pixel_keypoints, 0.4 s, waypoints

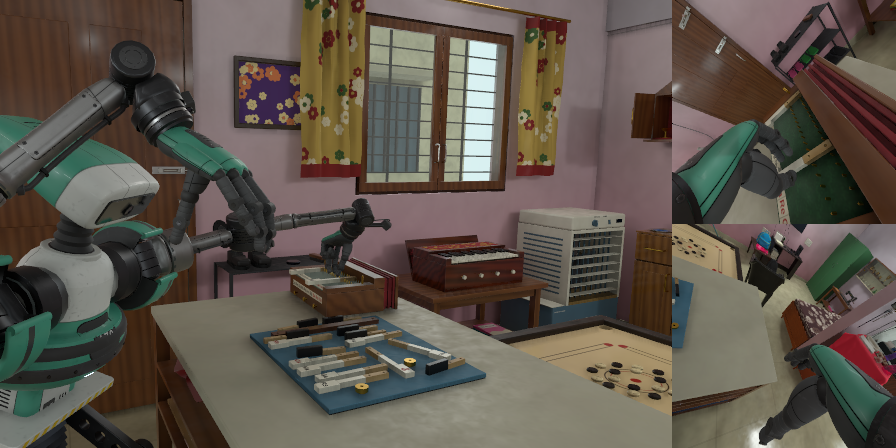R -142 17 660, -2 99 13, 98 4 -18, 96, tips 15 -12 123, 21 106 124, 4 106 125, -13 107 122, -28 104 102. L -2 138 1608, -21 97 11, 47 20 -86, 19, tips 15 -30 124, 24 -64 125, 6 -64 125, -10 -41 62, -21 -39 56. Base. Camera 466, 2 -99 -13

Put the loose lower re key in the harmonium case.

R384372499 L534491419528557418523550427t500500500i499500500m500499500r500501504l500500503 B500500500
